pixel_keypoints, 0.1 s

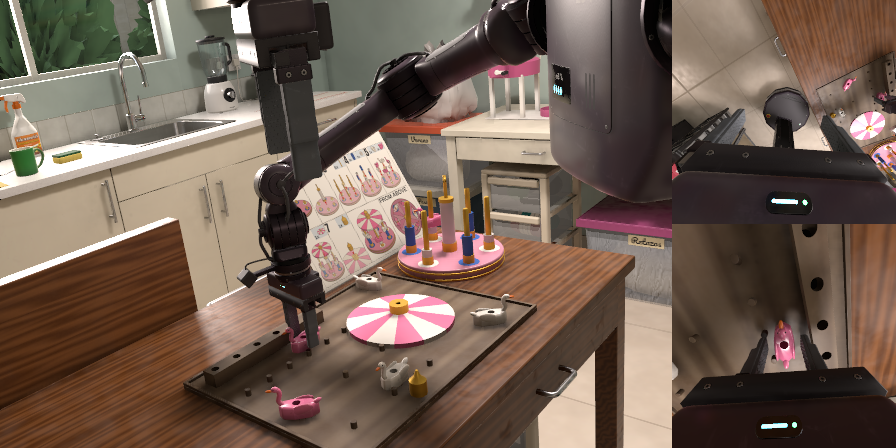R -59 201 1192, 13 94 31, -61 -17 77, 46. L -38 -61 550, 13 94 31, -26 -27 93, 110. Base. Camera 586, -13 -94 -31

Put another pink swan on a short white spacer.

R457577500477675500456659500 L431165500 B500500500
